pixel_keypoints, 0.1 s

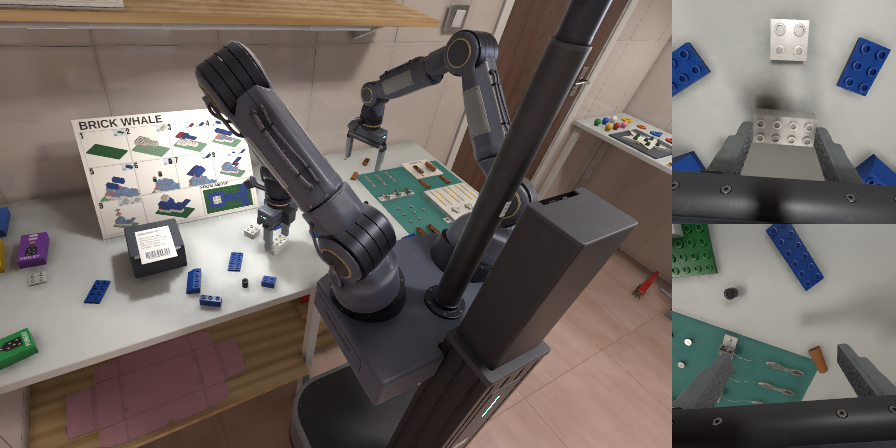R 87 -207 1261, -13 76 63, -80 -45 38, 103. L -160 38 1051, -13 76 63, 52 -49 70, 61. Base. Camera 1551, 13 -76 -63

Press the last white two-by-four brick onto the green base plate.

R532353500 L442469504449510503431533504 B500500500
